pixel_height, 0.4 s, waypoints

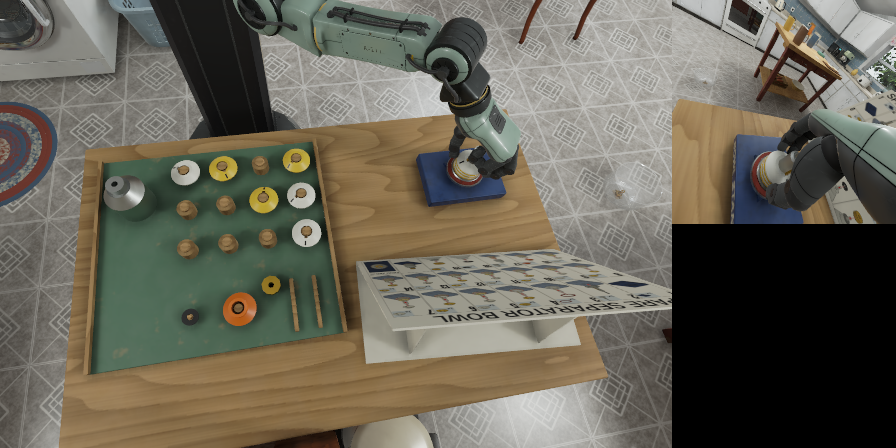R 315 622 378, 0 100 0, 89 0 -45, 54, tips 19 19 149, 31 92 150, 8 93 150, -14 51 67. Base. Camera 707, 6 94 35, 100 -6 0

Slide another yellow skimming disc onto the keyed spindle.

R485142144500500500513t500493500i500507500m500507500r501498509
